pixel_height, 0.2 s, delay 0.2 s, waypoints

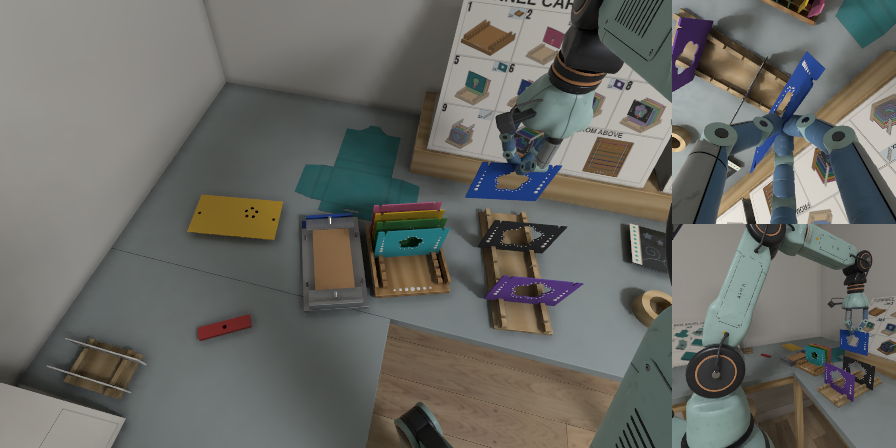R 295 431 406, 0 100 1, 6 -1 100, 0, tips 0 -10 146, 5 4 147, -7 4 146. Base. Camera 638, 0 83 56, 100 0 0

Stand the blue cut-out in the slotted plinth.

R476173226499491500499t500507497i492495495m508495495 B500500500
